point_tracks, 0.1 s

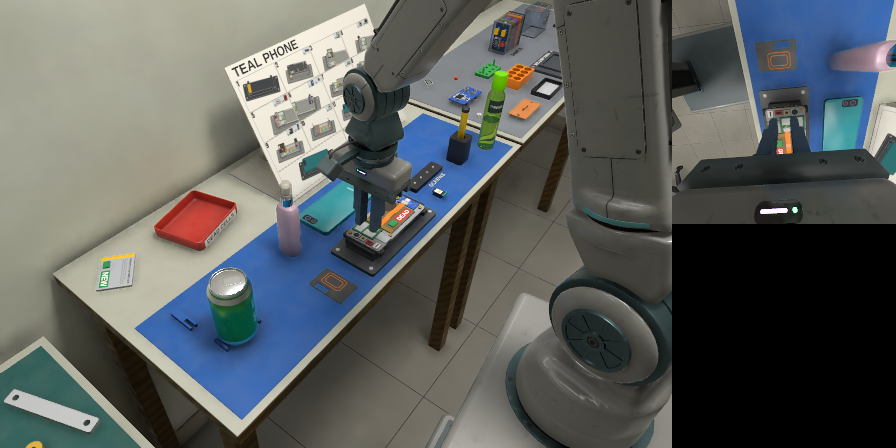R 51 -7 827, 0 75 66, -78 -42 47, 17. Base. Camera 1359, 0 -75 -67
0: (371.0, 155.6, 0.748)
1: (376.9, 223.7, 0.819)
2: (358.0, 213.9, 0.836)
base: (0.000, 0.000, 0.000)

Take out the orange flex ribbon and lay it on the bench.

0: (387.6, 143.0, 0.777)
1: (392.1, 209.7, 0.849)
2: (373.5, 200.6, 0.866)
